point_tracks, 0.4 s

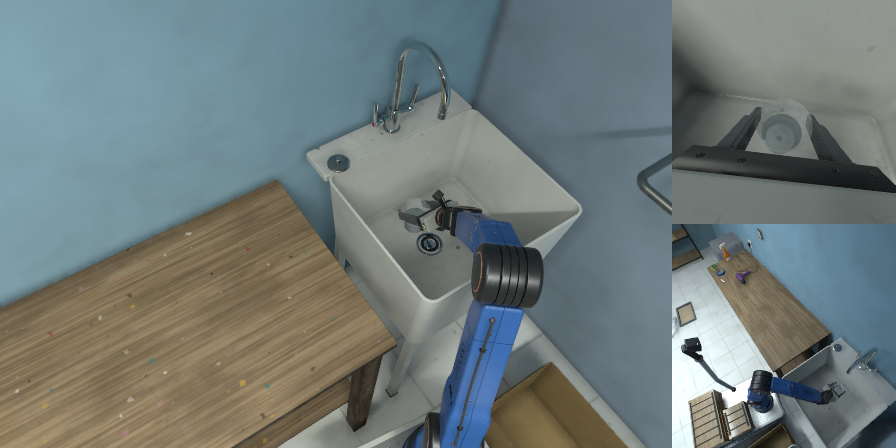R 257 -47 1780, -42 -15 89, 84 -44 32, 83. Camera 1511, 2 -57 -82
0: (433.7, 213.9, 1.673)
1: (400.1, 215.8, 1.764)
2: (424.8, 202.2, 1.797)

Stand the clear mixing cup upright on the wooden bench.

0: (435.3, 204.7, 1.620)
1: (400.7, 207.2, 1.711)
2: (425.7, 193.3, 1.744)
